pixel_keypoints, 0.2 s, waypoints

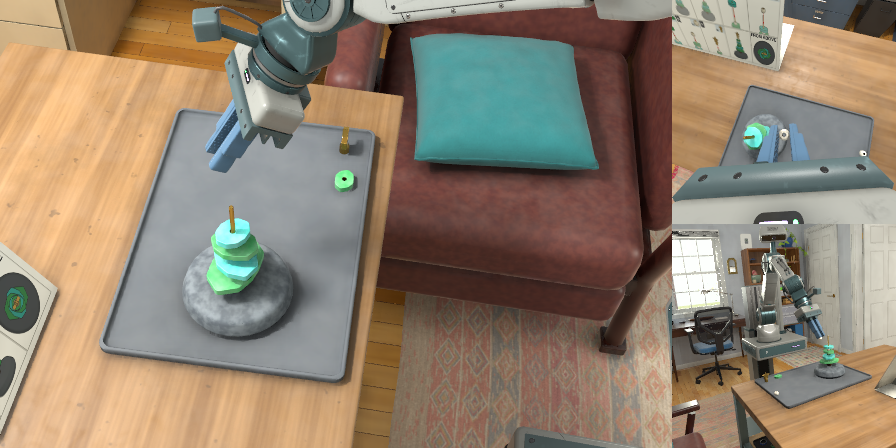R -123 -76 915, -53 61 59, -24 -78 58, 15. Camera 1747, 4 -61 -79

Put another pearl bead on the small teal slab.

R457294467403432470398412461
